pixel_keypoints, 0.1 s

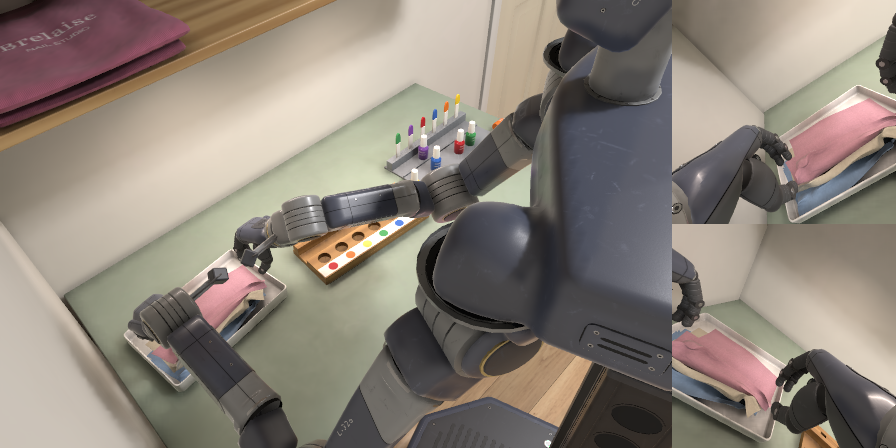R -162 81 1034, -7 68 73, -76 -52 40, 21, tips 15 29 124, 24 65 125, 6 65 125, -10 40 66, -21 39 60. L -298 201 951, 6 63 77, 76 47 -45, 29, tips 15 -25 124, 24 -69 125, 6 -69 126, -10 -40 66, -21 -39 60. Base. Camera 895, -8 -71 -70

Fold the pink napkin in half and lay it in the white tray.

R417498500427567499411549501t500500500i500500500m500501500r500500500l501500499 L315608517347672511329649515t500500500i500500500m500500500r500500500l501499499 B500500500
